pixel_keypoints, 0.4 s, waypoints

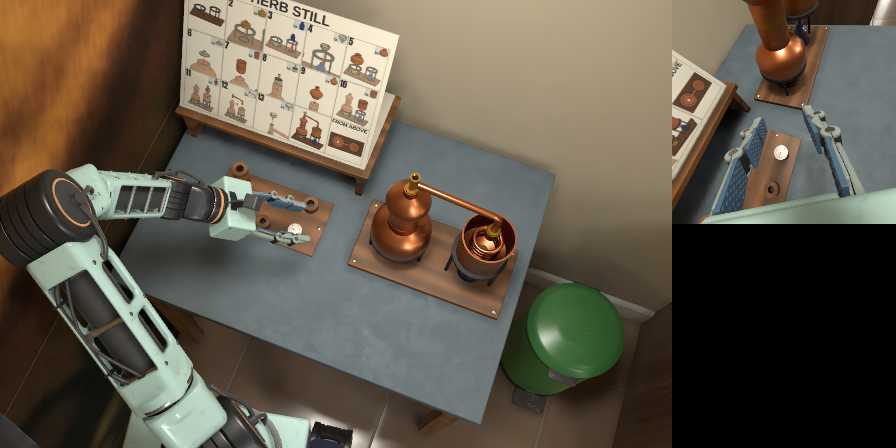R -76 -3 1332, 71 15 68, 14 93 -35, 54. Base. Camera 1416, 0 -36 -93

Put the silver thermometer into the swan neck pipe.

R398493565441472563451525563
